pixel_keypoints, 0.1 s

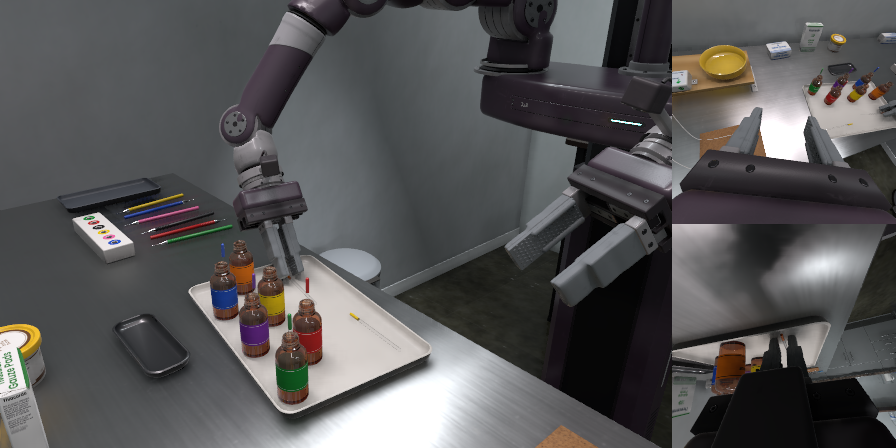R -69 64 808, 31 94 -16, 87 -21 45, 13. L 181 37 477, -77 63 3, -26 -36 90, 60. Camera 1252, -1 -92 -40

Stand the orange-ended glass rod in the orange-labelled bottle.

R429451500446567503458562496 L816431500
